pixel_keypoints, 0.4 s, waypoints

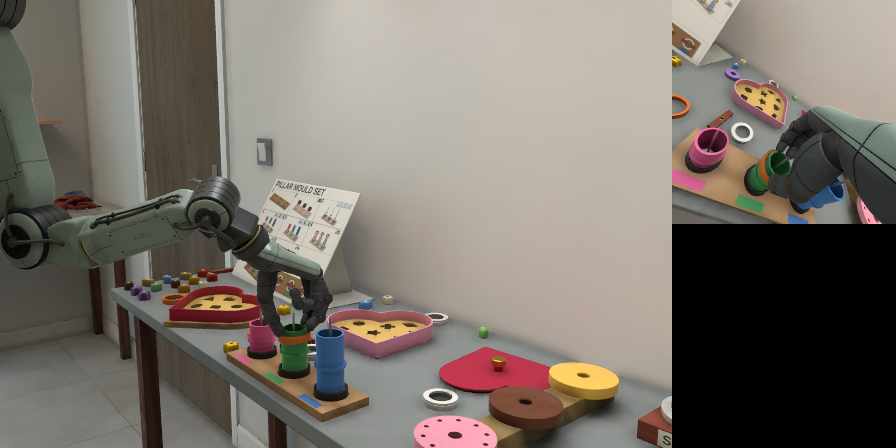R -73 172 1079, 8 98 20, 87 -16 46, 36, tips 20 28 148, 31 83 150, 8 83 148, -13 49 77. Base. Camera 1262, -1 -98 -17

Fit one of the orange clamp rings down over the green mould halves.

R451578506446681509468672503t499506499i499498499m500500501r500500495
